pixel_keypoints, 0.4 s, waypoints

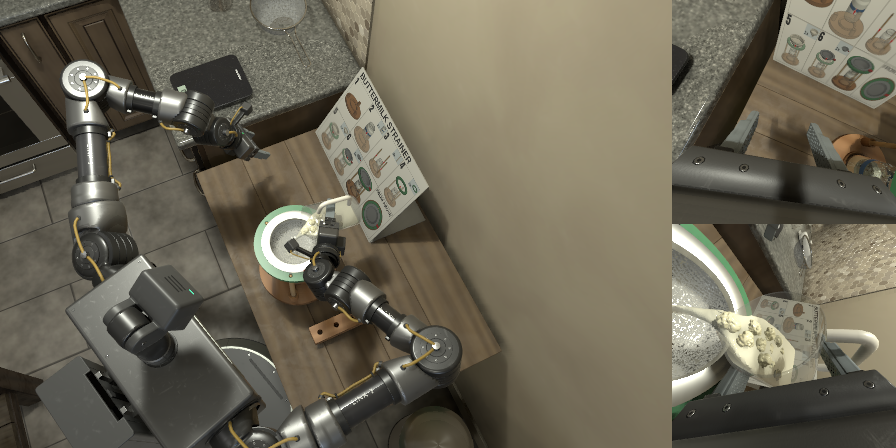R -18 -18 1418, 5 -69 72, 13 -71 -69, 84. L -217 -217 1555, 41 4 91, 59 75 -29, 68. Base. Camera 1592, 3 -39 -92

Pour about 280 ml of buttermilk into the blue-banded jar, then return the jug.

R487542500489508497492469500 L396370500 B500500500
